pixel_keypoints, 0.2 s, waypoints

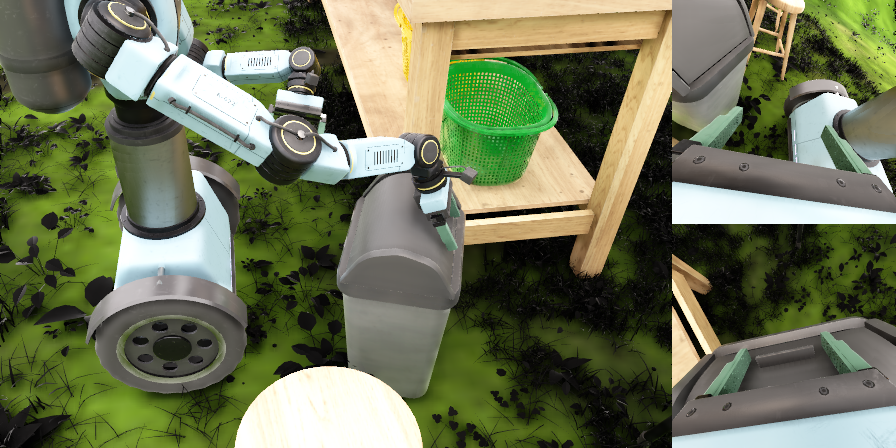R 250 9 1387, 43 74 52, -20 64 -75, 98. L -103 -193 1544, -13 95 -27, -98 -16 -12, 110. Camera 1360, 1 -76 -65

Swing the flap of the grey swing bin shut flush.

R595440500616477502613533498 L463310500
